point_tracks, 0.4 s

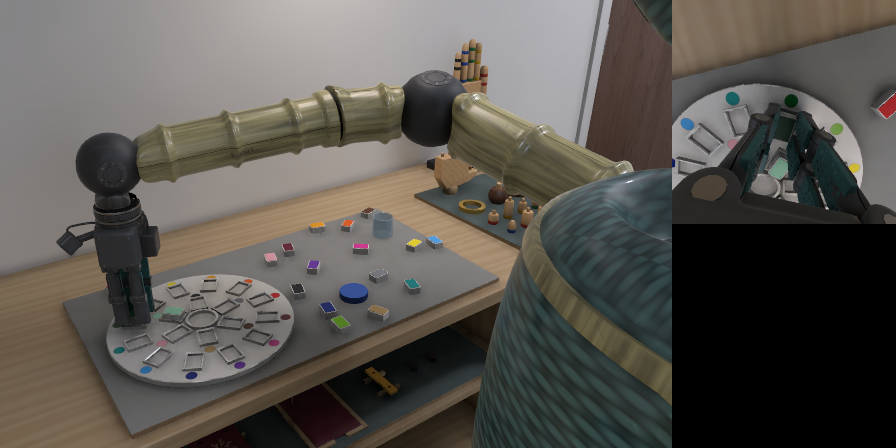R -307 127 939, 0 90 44, -8 -44 89, 20. Camera 578, 0 -90 -44
0: (121.3, 236.2, 0.886)
1: (130.3, 313.7, 0.921)
2: (135.8, 299.1, 0.957)

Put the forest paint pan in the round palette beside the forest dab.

0: (121.8, 239.5, 0.888)
1: (129.6, 319.7, 0.916)
2: (137.1, 299.3, 0.965)
